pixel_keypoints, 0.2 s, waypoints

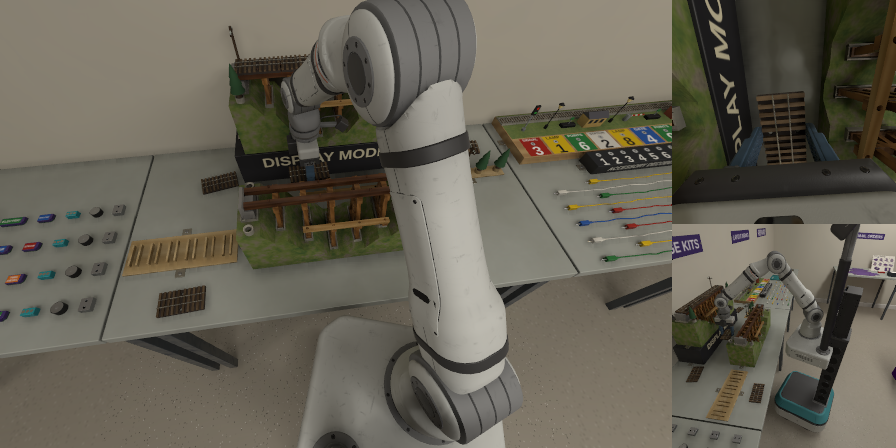R -73 -145 777, -1 54 84, 19 82 -53, 58. Base. Head 10 57. Camera 672, 0 -55 -84

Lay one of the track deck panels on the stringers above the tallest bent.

R468336405470384416473413418 B500500500
